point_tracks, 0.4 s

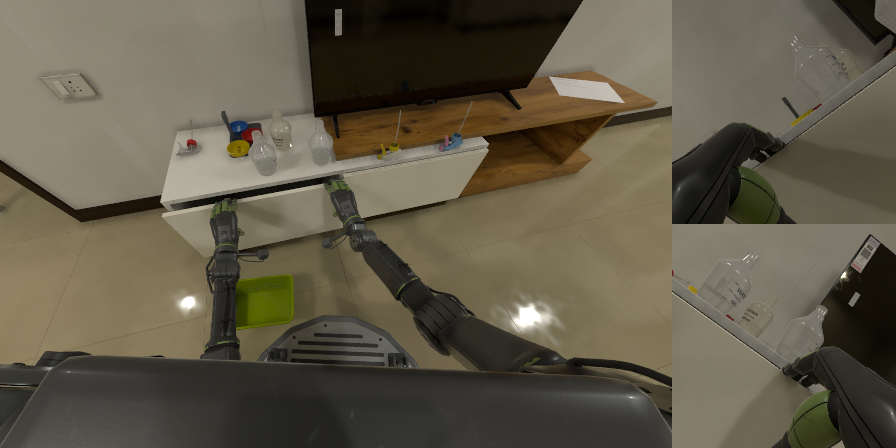R -16 -89 809, -29 -24 93, -23 -92 -31, 96, tips 15 -12 123, 21 99 126, 4 101 127, -13 99 123, -28 104 102. L -333 -23 765, -19 -27 95, 15 94 29, 96, tips 15 12 123, 21 -101 126, 4 -103 127, -12 -99 123, -28 -104 102. Base. Camera 973, 0 -57 -82
0: (341.2, 203.2, 0.698)
1: (334.2, 213.3, 0.827)
2: (326.5, 182.1, 0.791)
3: (0.015, -0.012, 0.123)
4: (0.021, 0.099, 0.126)
5: (0.004, 0.101, 0.127)
6: (-0.013, 0.099, 0.123)
7: (-0.028, 0.104, 0.102)
10: (226.7, 226.2, 0.651)
11: (240.7, 232.3, 0.782)
12: (231.2, 199.5, 0.748)
13: (0.015, 0.012, 0.123)
14: (0.021, -0.101, 0.126)
15: (0.004, -0.103, 0.127)
16: (-0.012, -0.099, 0.123)
17: (-0.028, -0.104, 0.102)
base: (0.000, 0.000, 0.000)

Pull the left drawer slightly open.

0: (342.1, 201.1, 0.681)
1: (335.2, 212.4, 0.807)
2: (327.4, 183.1, 0.780)
4: (0.020, 0.090, 0.128)
5: (0.004, 0.091, 0.127)
6: (-0.012, 0.104, 0.123)
10: (223.9, 223.0, 0.632)
11: (238.9, 230.9, 0.761)
12: (229.9, 198.6, 0.734)
14: (0.021, -0.092, 0.128)
15: (0.005, -0.096, 0.127)
16: (-0.012, -0.092, 0.125)
